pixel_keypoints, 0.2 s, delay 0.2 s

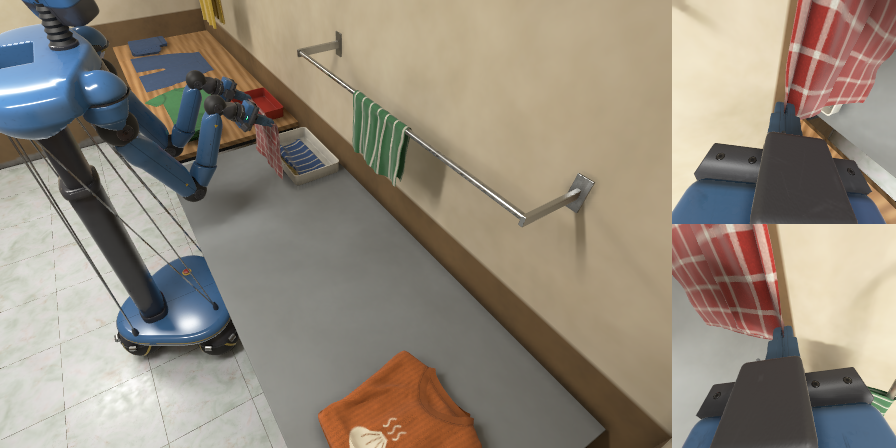R -258 -394 1512, 74 8 67, 46 -79 -40, 3. L -379 -537 1664, 74 9 67, -46 79 40, 3. Base. Camera 1133, -1 -72 -70

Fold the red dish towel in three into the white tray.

R405335499431353501435341498 L385298499409317501413305498 B500500500
